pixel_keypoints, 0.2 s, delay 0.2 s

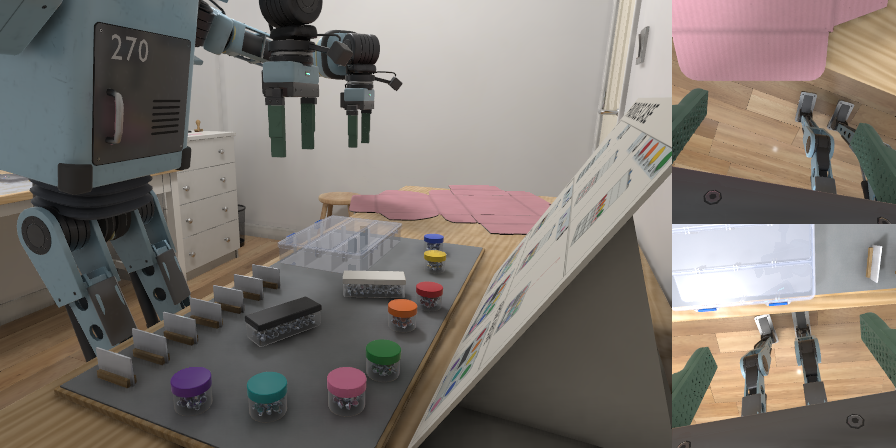R -65 -124 728, 0 97 26, -30 25 -92, 110. L 57 -204 1129, 0 97 26, -30 25 -92, 110. Base. Camera 265, 0 -97 -26

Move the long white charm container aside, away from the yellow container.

R456261499472376499441387499 L523298499515377499529371499 B500508503
